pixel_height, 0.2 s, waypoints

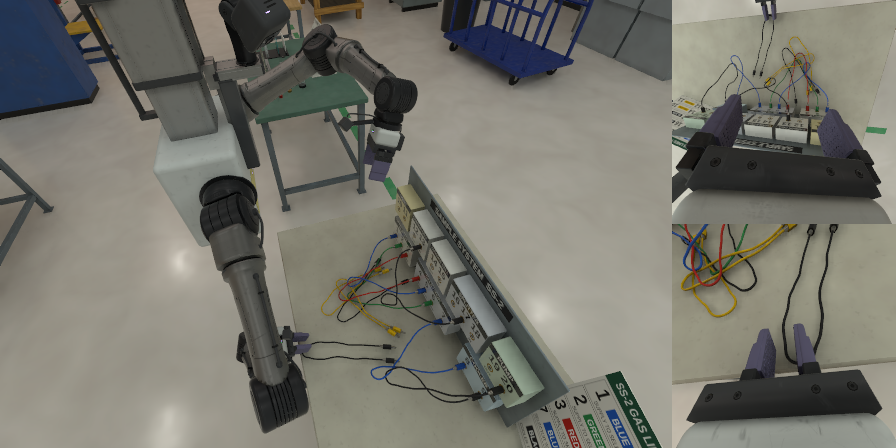R -162 1000 397, 85 47 23, 26 0 -97, 26. L 63 509 641, -27 92 -29, -8 28 96, 94. Base. Camera 1033, -5 74 67, 100 6 0

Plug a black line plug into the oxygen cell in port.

R304340050500500500500 L373166524501499499500 B500500500
